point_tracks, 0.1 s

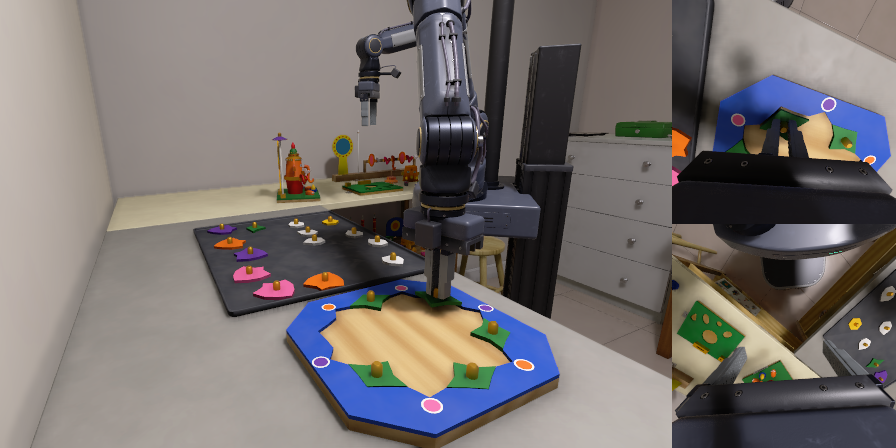R 109 -334 1257, 2 96 27, -30 27 -92, 110. L 160 100 600, 2 96 27, 67 19 -72, 11. Base. Camera 304, -2 -96 -27
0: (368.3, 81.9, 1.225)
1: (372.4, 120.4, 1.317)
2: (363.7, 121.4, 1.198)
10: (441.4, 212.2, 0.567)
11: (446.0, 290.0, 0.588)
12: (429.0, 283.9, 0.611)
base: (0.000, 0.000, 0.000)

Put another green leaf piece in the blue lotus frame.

0: (368.3, 81.9, 1.225)
1: (372.4, 120.4, 1.317)
2: (363.6, 121.3, 1.198)
10: (441.3, 215.6, 0.569)
11: (442.8, 291.9, 0.595)
12: (431.8, 287.9, 0.609)
